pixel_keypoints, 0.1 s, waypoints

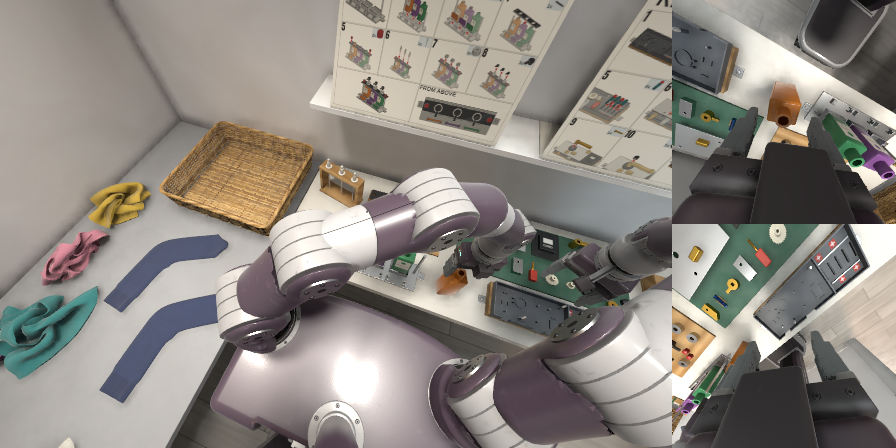R 524 141 621, 0 50 86, 59 70 -40, 74. L 332 125 710, 0 51 86, -100 -7 4, 72. Base. Camera 824, 0 -51 -86

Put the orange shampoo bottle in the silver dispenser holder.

R771562502 L641548538604572532639576532 B500501500
